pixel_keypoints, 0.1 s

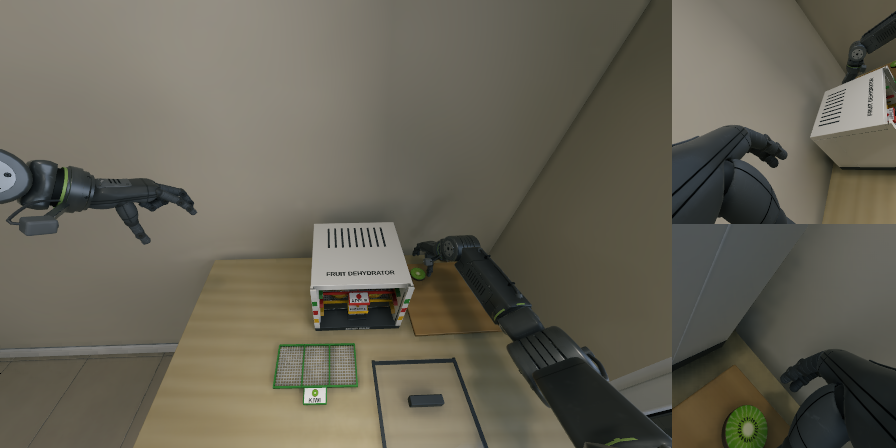R 291 131 810, 0 74 67, -21 -66 73, 76, tips 12 -6 104, 20 84 105, 5 83 105, -8 34 55, -18 33 50. L -311 -2 446, 15 63 76, -68 63 -38, 77, tips 13 6 104, 20 -84 105, 5 -84 105, -8 -33 55, -18 -33 50. Base. Camera 718, 0 -74 -67

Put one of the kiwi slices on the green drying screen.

R593523510590575514578546504t500505501i500495500m500496500r500500500l500500500 L278420499t500501500i500499500m500500500r500500499l500500500 B500500500
